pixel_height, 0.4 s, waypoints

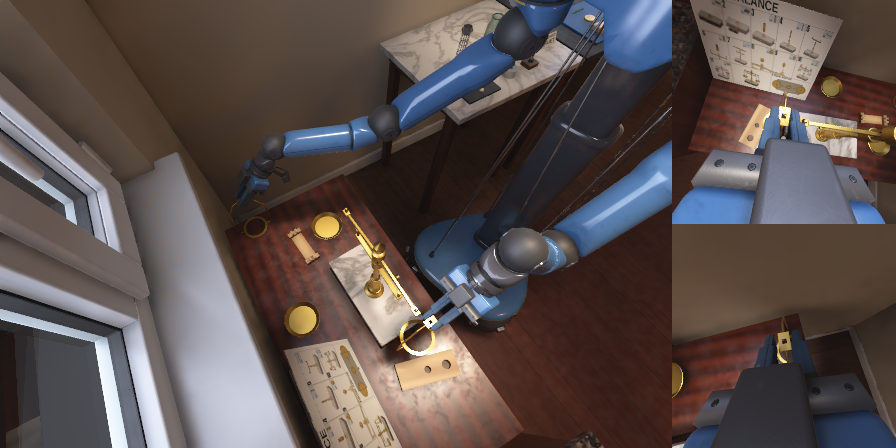R -354 867 577, -61 74 -27, -41 0 91, 24. L 158 707 159, -57 74 -35, -51 0 86, 15. Base. Camera 1054, -6 88 48, 100 6 0

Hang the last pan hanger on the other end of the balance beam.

R240197189500500500477 L433317347500500500485 B500500500
